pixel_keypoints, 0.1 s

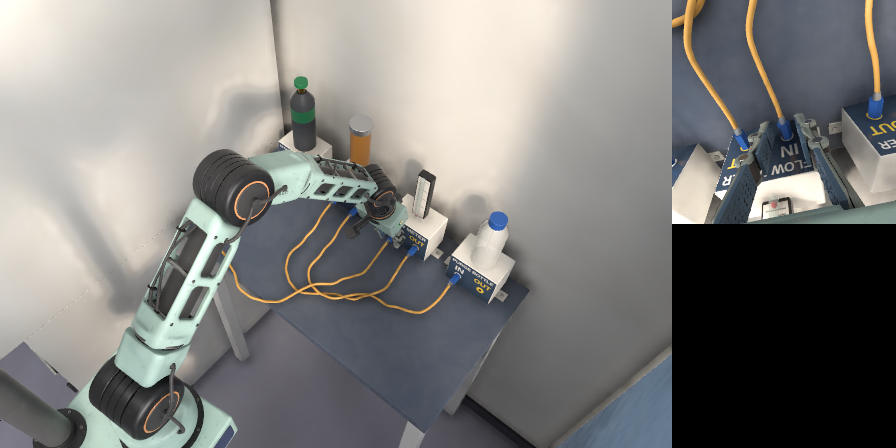R 130 28 1346, 20 36 91, -76 -52 37, 32. Base. Camera 1167, 0 -58 -82

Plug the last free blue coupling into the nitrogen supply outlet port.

R546487495560524495543507495 B500500500
